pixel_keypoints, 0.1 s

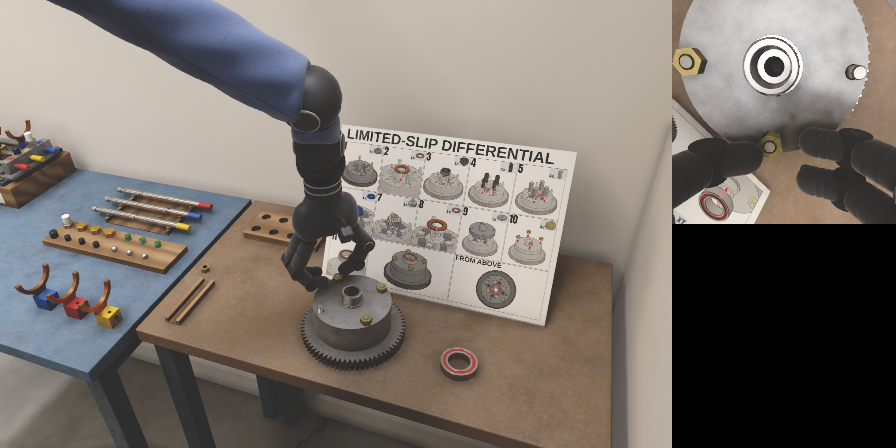R -9 94 995, 6 81 58, -92 27 -29, 25, tips 0 -27 160, 15 20 160, -15 20 160. Base. Camera 1524, -6 -82 -57

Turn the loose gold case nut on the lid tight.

R497499497511577496491586498t500506498i500500500m500500500 B500500500
